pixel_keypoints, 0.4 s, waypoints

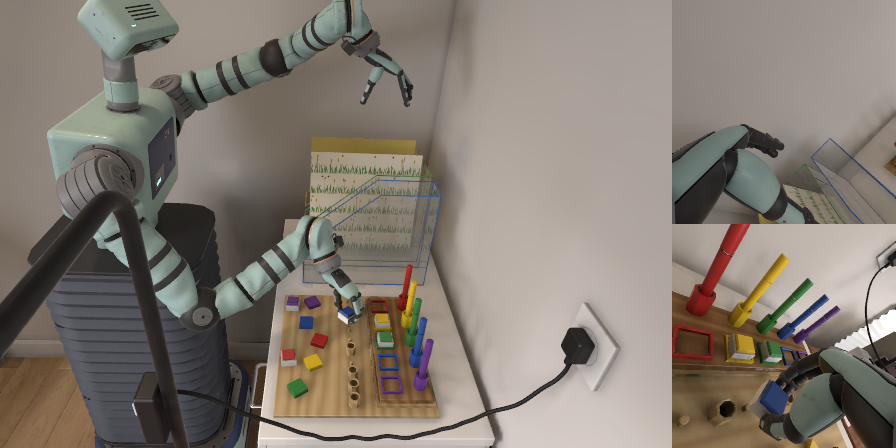R 25 206 1034, -2 86 51, 69 38 -62, 27, tips 13 19 104, 20 58 105, 6 59 105. L 112 -279 1018, -5 84 54, -100 -2 -5, 81, tips 13 10 103, 18 -89 104, 3 -90 105. Camera 799, 5 -84 -54

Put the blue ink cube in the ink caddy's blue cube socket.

R535593443526654440539658459t501512498i499493498m500494498 L554233498526314498570317498
